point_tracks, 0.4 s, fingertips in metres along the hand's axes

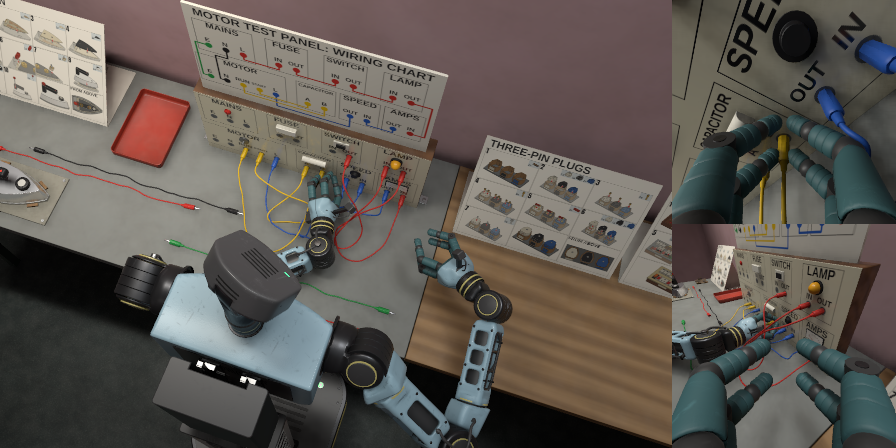R 208 44 1582, -57 -60 56, 81 -54 25, 22, tips 19 -19 131, 19 19 131, -19 20 131, -19 -19 131. L -27 -117 1811, 5 -85 53, 48 49 73, 3, tips 19 10 131, 19 -9 131, -19 -11 131, -19 11 131. Base. Camera 1682, 2 -39 -92
0: (460.3, 275.6, 1.516)
1: (418.2, 247.1, 1.577)
2: (432.3, 237.1, 1.588)
3 thumb: (0.019, -0.019, 0.131)
4 index: (0.019, 0.019, 0.131)
5 middle: (-0.019, 0.020, 0.131)
6 ring: (-0.019, -0.019, 0.131)
10: (322.2, 216.9, 1.747)
11: (327.1, 181.0, 1.819)
12: (322.8, 176.4, 1.803)
13 thumb: (0.019, 0.010, 0.131)
14 index: (0.019, -0.009, 0.131)
15 middle: (-0.019, -0.011, 0.131)
16 ring: (-0.019, 0.011, 0.131)
base: (0.000, 0.000, 0.000)

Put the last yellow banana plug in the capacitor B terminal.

0: (460.4, 275.1, 1.516)
1: (418.3, 246.7, 1.578)
2: (432.4, 236.8, 1.589)
5 middle: (-0.019, 0.019, 0.131)
10: (321.9, 216.5, 1.747)
11: (327.1, 180.8, 1.820)
12: (322.6, 175.8, 1.802)
13 thumb: (0.019, 0.013, 0.132)
14 index: (0.019, -0.012, 0.131)
15 middle: (-0.019, 0.014, 0.117)
16 ring: (-0.019, -0.014, 0.117)
